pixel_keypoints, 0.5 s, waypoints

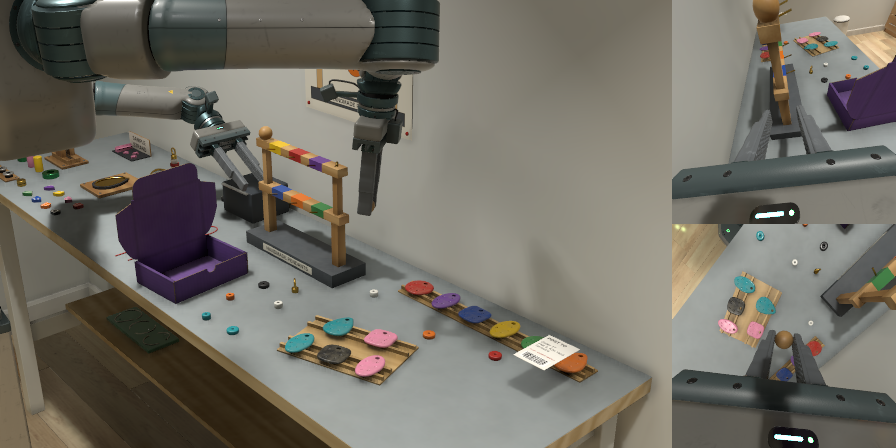R 55 -35 1577, -8 91 40, 24 -37 90, 29. L -186 -95 1989, 57 71 -41, -76 27 -59, 42. Base. Camera 826, -2 -92 -40

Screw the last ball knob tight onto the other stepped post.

R516323542519423543509413536 L389381500 B500500500
